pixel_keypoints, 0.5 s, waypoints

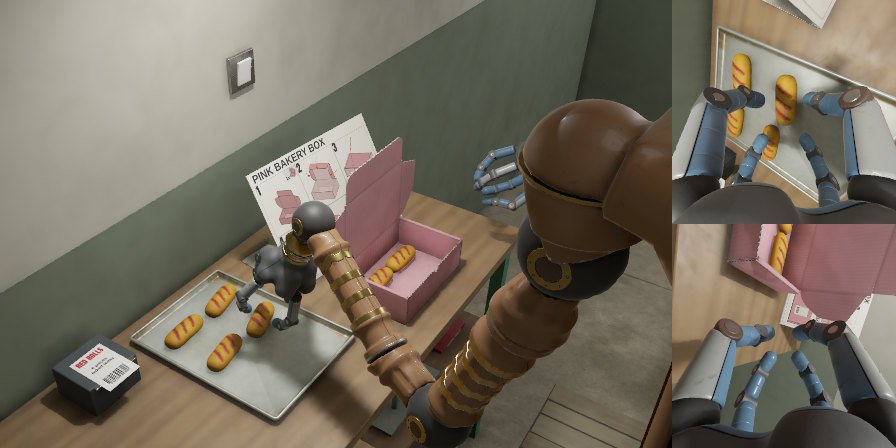R 369 -89 1770, -82 38 43, -27 -92 30, 42, tips 0 -31 179, 30 0 179, 0 30 179, -30 0 179. L -144 166 1531, -36 60 71, 83 -15 54, 80, tips 0 50 179, 49 0 179, 0 -49 179, -49 0 179. Base. Camera 1936, 0 -82 -57

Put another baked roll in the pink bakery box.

R692415500652464499643426500t500500499i500500500m500500500r500500500 L448567503452606503410622502t500500500i502500500m500498500r498500500 B500500500
